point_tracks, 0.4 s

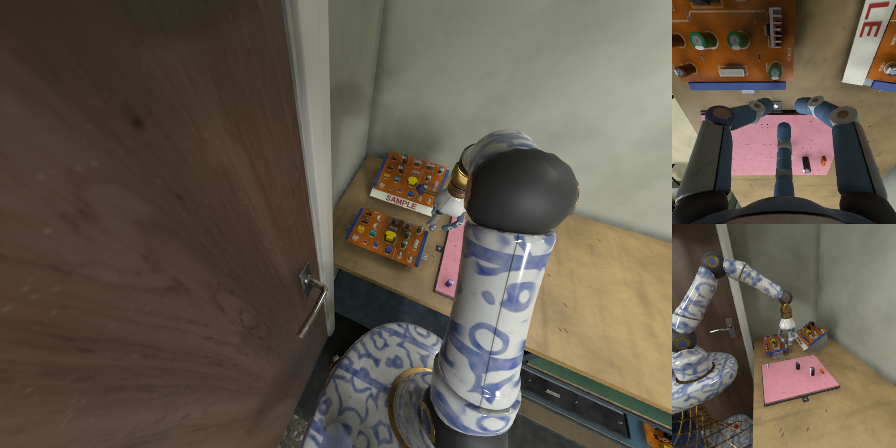R 319 0 734, -1 58 81, 83 -45 33, 29, tips 0 -22 146, 20 11 147, -19 11 147. Base. Camera 677, 0 -59 -81
0: (452.6, 197.5, 0.637)
1: (431.3, 226.7, 0.726)
2: (441.9, 219.6, 0.742)
3: (0.000, -0.022, 0.146)
4: (0.020, 0.011, 0.147)
5: (-0.019, 0.011, 0.147)
base: (0.000, 0.000, 0.000)

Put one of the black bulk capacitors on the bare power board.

0: (496.5, 211.2, 0.618)
1: (469.3, 239.8, 0.706)
2: (479.2, 232.3, 0.723)
3: (0.000, -0.022, 0.147)
4: (0.020, 0.012, 0.147)
